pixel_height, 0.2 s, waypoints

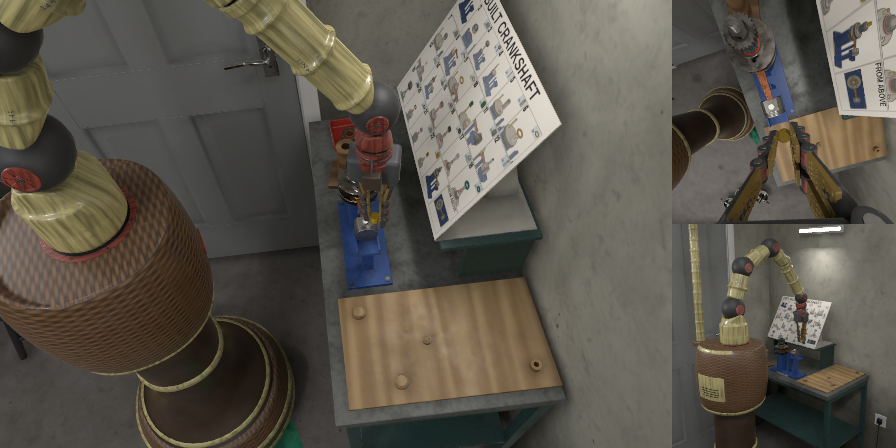R 20 824 597, 0 100 -1, 99 0 -16, 18. Base. Camera 1096, -6 82 57, 100 7 0

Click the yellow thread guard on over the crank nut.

R367186292501500501494 B500500500
